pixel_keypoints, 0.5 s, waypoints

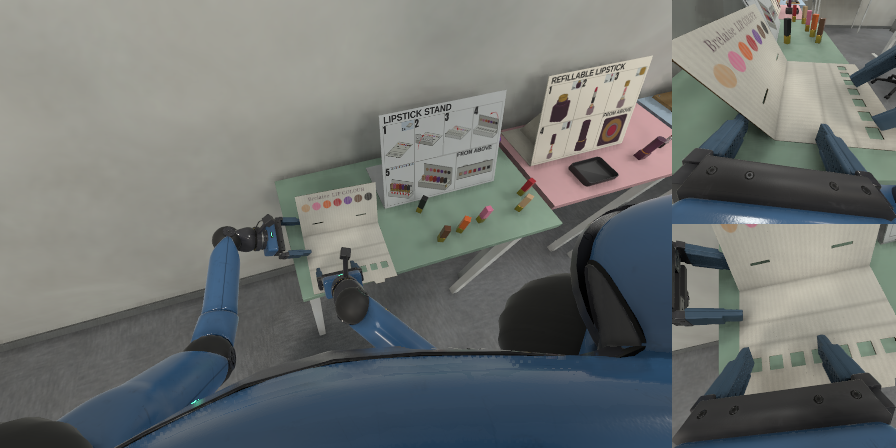R 1 132 812, -16 -18 97, 97 -20 12, 89. L -102 40 875, 86 -1 52, 23 90 -36, 94. Base. Camera 797, 0 -52 -86

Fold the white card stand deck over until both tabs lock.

R507592512481574511517562511 L430522505471548506463493507 B500500500
